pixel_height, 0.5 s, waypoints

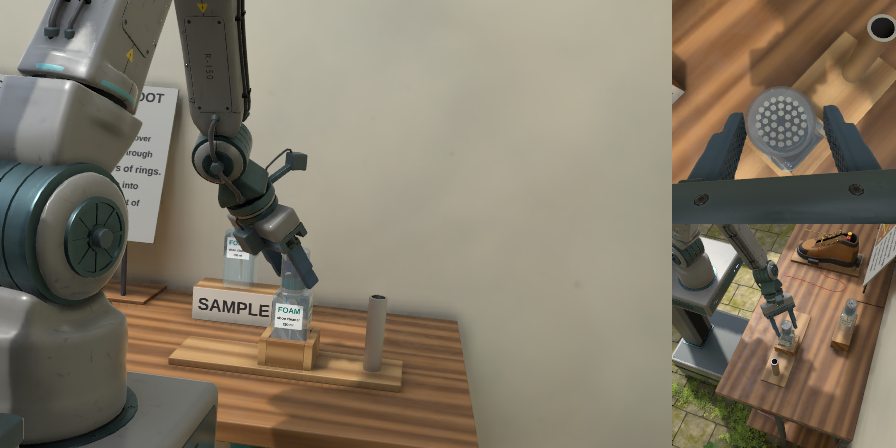R -41 251 1008, 45 80 40, 65 1 -76, 59. Base. Camera 396, 1 17 99, 100 -8 0

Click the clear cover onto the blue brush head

R287258167500500500509 B500500500
